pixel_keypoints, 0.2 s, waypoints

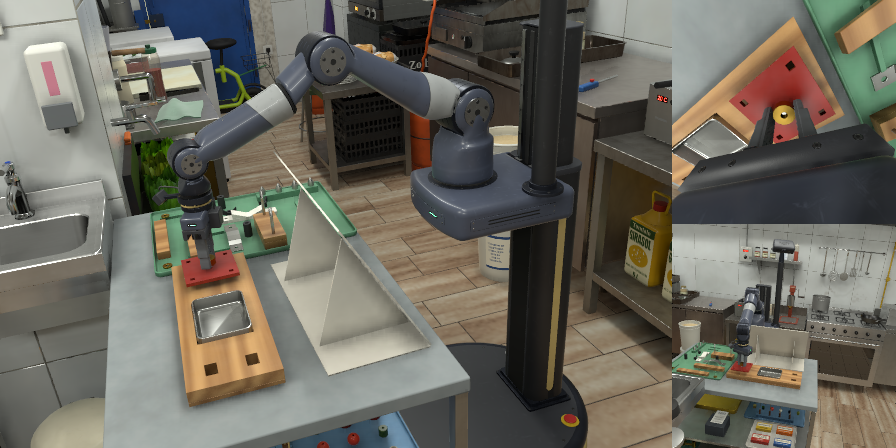R -270 73 1340, 9 90 43, 4 -44 90, 29. Base. Camera 1556, -8 -90 -43

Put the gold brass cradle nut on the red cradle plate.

R362473500366558504379544496 B500500500
